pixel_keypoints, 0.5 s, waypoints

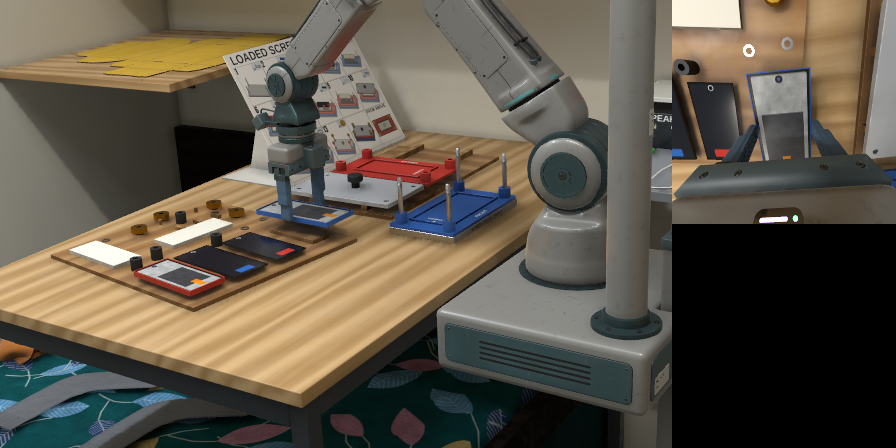R -58 -31 1836, 7 94 33, 61 -30 73, 76. Base. Camera 1461, -7 -94 -33

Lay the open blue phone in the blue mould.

R502315535505422532506402536 B500500500
